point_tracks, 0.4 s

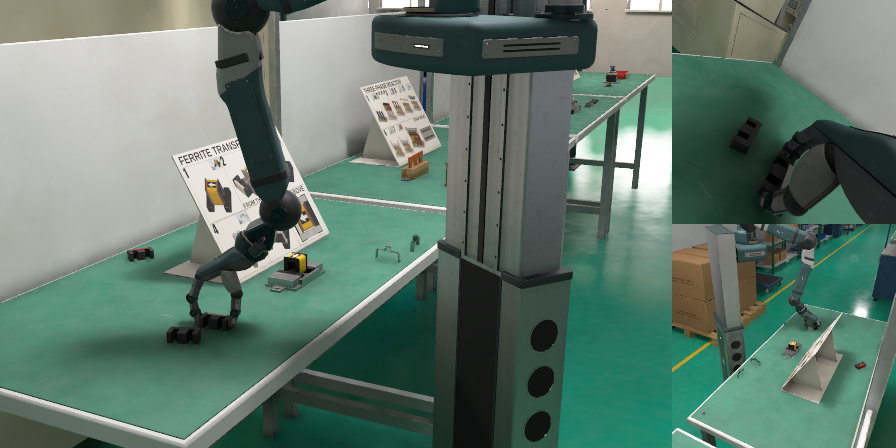R -223 173 1537, -5 99 9, -96 -8 28, 49, tips 15 13 124, 21 77 125, 4 78 125. Base. Camera 608, 0 -96 -28
0: (216.1, 252.3, 1.526)
1: (231.0, 319.1, 1.527)
2: (196.4, 315.1, 1.546)
3: (0.015, 0.013, 0.124)
4: (0.021, 0.077, 0.125)
5: (0.004, 0.078, 0.125)
base: (0.000, 0.000, 0.000)

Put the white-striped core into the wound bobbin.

0: (215.8, 244.1, 1.522)
1: (227.1, 310.5, 1.526)
2: (199.8, 307.5, 1.541)
3: (0.017, 0.041, 0.118)
4: (0.020, 0.059, 0.122)
5: (0.004, 0.068, 0.123)
